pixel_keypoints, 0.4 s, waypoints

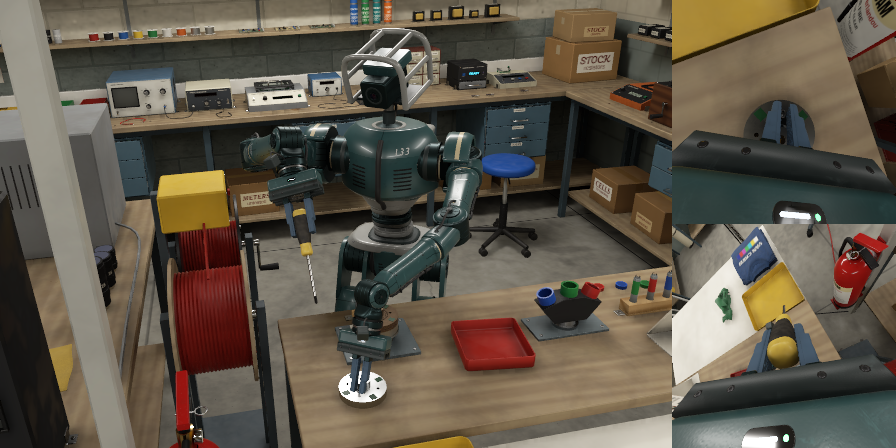R -70 12 1331, 18 94 -29, -95 24 19, 29. L 50 363 1408, -14 99 -1, -92 -13 37, 10. Base. Camera 962, -3 -91 -42

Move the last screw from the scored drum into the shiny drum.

R457429500470505502461508498 L529666503517745501525747504 B500500500
